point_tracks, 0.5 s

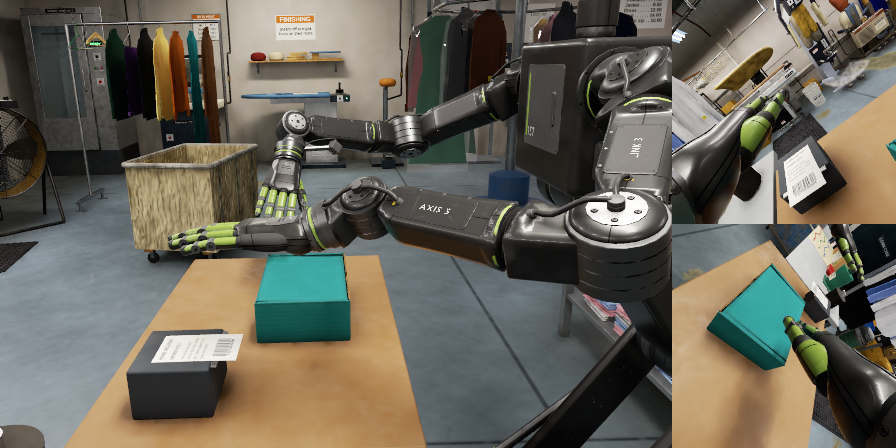R -111 -1 1204, -15 95 28, 1 28 -96, 30, tips 56 104 74, 27 144 97, 5 153 102, -17 145 97, -40 123 85. L -139 85 782, -48 83 30, 87 49 4, 30, tips 56 -104 75, 27 -143 97, 5 -153 102, -18 -145 97, -40 -123 85. Base. Camera 458, -2 -96 -28
0: (291.0, 169.1, 1.171)
1: (285.2, 219.6, 1.228)
2: (283.3, 226.0, 1.180)
3: (0.056, 0.104, 0.074)
4: (0.027, 0.144, 0.097)
5: (0.005, 0.153, 0.102)
6: (-0.017, 0.145, 0.097)
7: (-0.040, 0.123, 0.085)
10: (274.3, 212.4, 0.746)
11: (252.3, 291.2, 0.783)
12: (221.6, 274.2, 0.781)
13: (0.056, -0.104, 0.075)
14: (0.027, -0.143, 0.097)
15: (0.005, -0.153, 0.102)
16: (-0.018, -0.145, 0.097)
17: (-0.040, -0.123, 0.085)
base: (0.000, 0.000, 0.000)

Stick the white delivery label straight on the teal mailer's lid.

0: (290.9, 169.1, 1.171)
1: (285.1, 219.7, 1.228)
2: (283.3, 226.0, 1.180)
4: (0.027, 0.144, 0.096)
6: (-0.017, 0.146, 0.097)
7: (-0.040, 0.123, 0.084)
10: (278.1, 208.9, 0.724)
11: (251.1, 290.7, 0.755)
12: (218.6, 273.4, 0.747)
15: (0.004, -0.153, 0.103)
16: (-0.018, -0.145, 0.098)
